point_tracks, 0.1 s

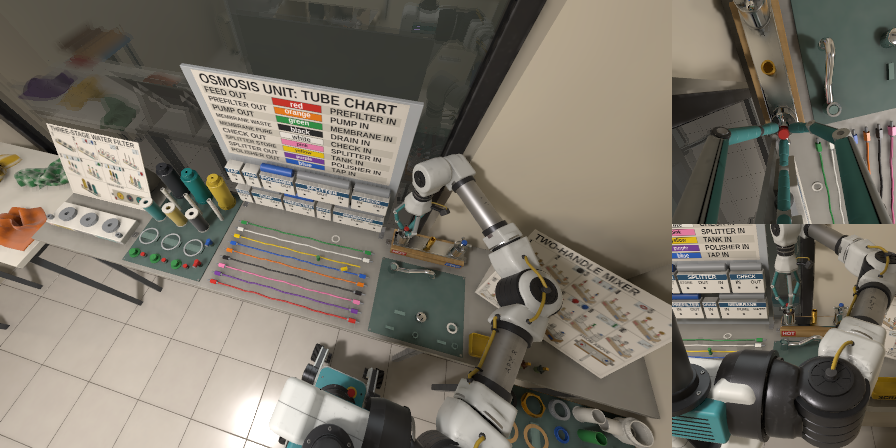R 254 17 975, 0 51 86, -86 44 -26, 18, tips 0 -16 199, 13 8 200, -14 8 200. Base. Camera 974, 0 -51 -86
0: (414.1, 209.3, 0.871)
1: (410.0, 225.4, 0.979)
2: (401.5, 230.1, 0.970)
3: (0.000, -0.016, 0.199)
4: (0.013, 0.008, 0.200)
5: (-0.014, 0.008, 0.200)
base: (0.000, 0.000, 0.000)

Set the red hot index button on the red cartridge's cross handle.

0: (414.0, 209.0, 0.871)
1: (410.8, 224.7, 0.980)
2: (400.5, 230.4, 0.968)
3: (0.000, -0.019, 0.199)
4: (0.017, 0.010, 0.200)
5: (-0.017, 0.010, 0.200)
